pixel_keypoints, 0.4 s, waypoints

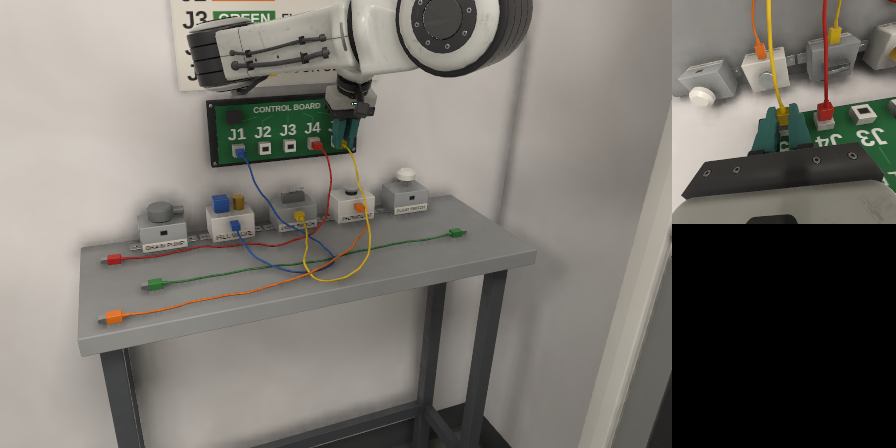R 15 -179 1190, -15 72 67, -93 14 -35, 17. Base. Camera 1371, 2 -91 -42

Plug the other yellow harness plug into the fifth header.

R514300505509372503500373508 B500500500
